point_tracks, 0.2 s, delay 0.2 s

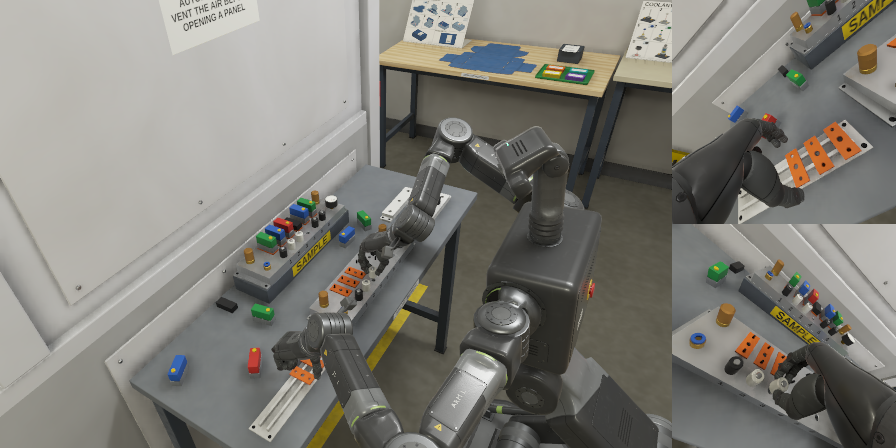R 103 124 1332, 4 78 62, -83 -33 46, 13, tips 15 34 123, 25 61 125, 7 63 125, -10 43 56, -22 42 51. L -80 325 1116, 6 80 59, 85 27 -46, 71, tips 15 -3 125, 24 -90 126, 6 -90 125, -10 -40 66, -21 -39 60. Base. Camera 970, -6 -80 -60
0: (373.3, 234.9, 1.257)
1: (377.9, 270.9, 1.325)
2: (367.6, 266.4, 1.340)
3: (0.015, 0.034, 0.123)
4: (0.025, 0.061, 0.125)
5: (0.007, 0.063, 0.125)
6: (-0.010, 0.043, 0.056)
7: (-0.022, 0.042, 0.051)
10: (294.0, 329.9, 1.045)
11: (316.5, 373.5, 1.095)
12: (284.0, 357.2, 1.137)
13: (0.015, -0.003, 0.125)
14: (0.024, -0.090, 0.126)
15: (0.006, -0.090, 0.125)
16: (-0.010, -0.040, 0.066)
17: (-0.021, -0.039, 0.060)
base: (0.000, 0.000, 0.000)

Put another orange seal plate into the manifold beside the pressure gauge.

0: (373.5, 234.6, 1.259)
1: (376.1, 269.7, 1.329)
2: (369.7, 266.9, 1.338)
3: (0.020, 0.064, 0.109)
4: (0.021, 0.045, 0.118)
5: (0.006, 0.048, 0.117)
7: (-0.021, 0.042, 0.051)
10: (293.5, 331.3, 1.043)
11: (316.2, 375.0, 1.093)
12: (283.5, 358.6, 1.135)
17: (-0.021, -0.039, 0.059)
